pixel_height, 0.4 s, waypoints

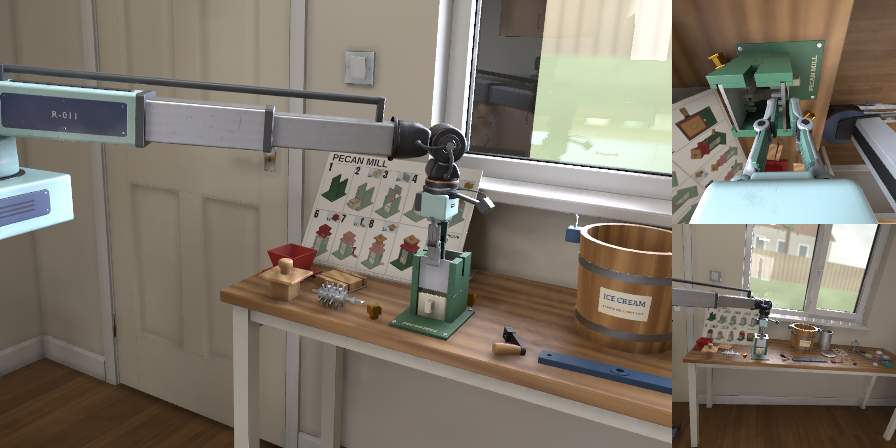R 212 402 1242, 0 100 0, -51 0 -86, 14. Base. Camera 540, 1 26 96, 100 -3 0

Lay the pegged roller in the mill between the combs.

R408237173500500500514 B500500500
